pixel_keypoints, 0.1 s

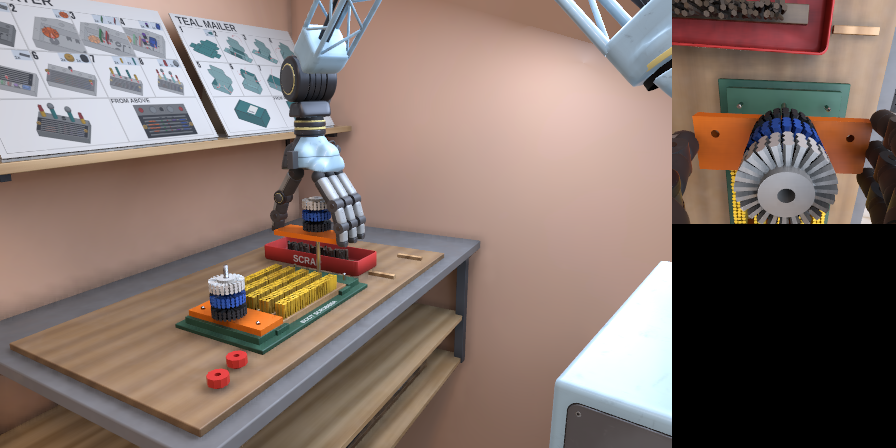R -44 5 996, 3 97 23, 84 10 -53, 151, tips 0 -89 176, 30 85 178, 0 86 179, -30 84 179. Camera 376, -2 -97 -24

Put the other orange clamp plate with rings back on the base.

R475414501446500497511513505t500513504i500487504m500494502r500495502
